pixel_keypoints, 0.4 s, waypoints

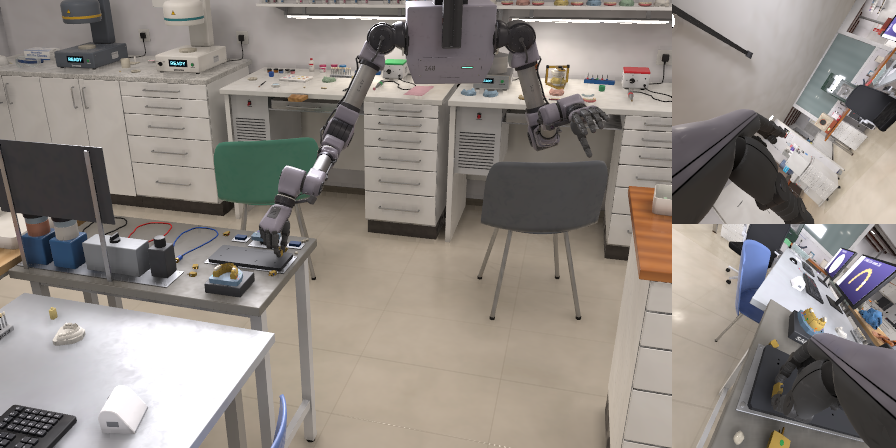R -172 82 2128, 3 91 42, -55 36 -75, 4, tips 15 33 124, 22 61 125, 5 44 73, -11 40 64, -27 37 58. L 687 -223 1895, 16 85 -51, 31 45 84, 96, tips 15 12 123, 26 -105 124, 5 -106 125, -16 -106 122, -40 -102 103. Base. Camera 958, -3 -91 -40

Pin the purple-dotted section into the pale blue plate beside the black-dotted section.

R440480498444533496442536500t501508498i499493498m500500496r500500496l500500497 L735326500i500500500m500500500 B500500500
